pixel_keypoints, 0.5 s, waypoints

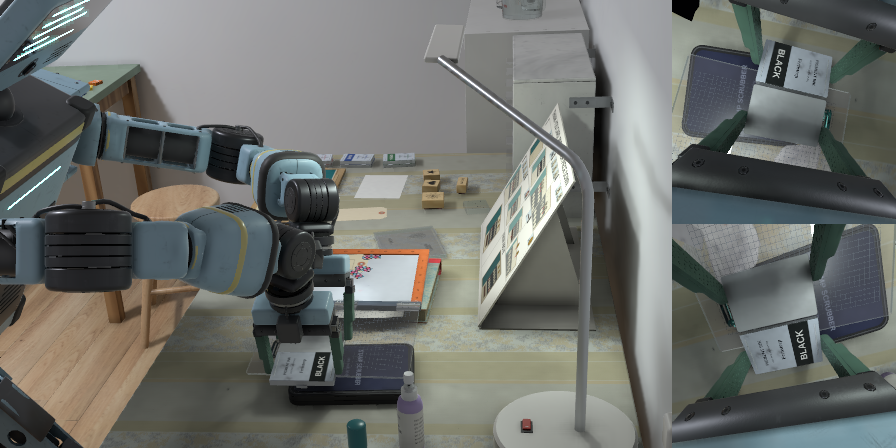R -49 210 1414, 12 84 53, 98 -2 -19, 96. L -35 171 1492, 2 100 2, -98 2 18, 98. Base. Camera 808, -7 -92 -40

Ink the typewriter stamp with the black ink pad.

R455605498435701497498701499 L476540498446653496508653498 B500500500
